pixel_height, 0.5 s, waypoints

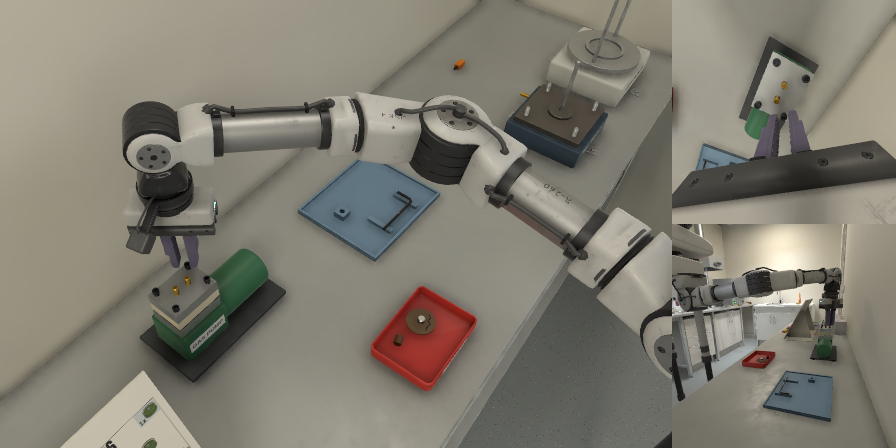R -198 708 554, 1 100 0, -100 1 -3, 15. Base. Camera 866, 2 75 66, 100 -3 0

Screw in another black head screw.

R185258150499362500500 B500500500
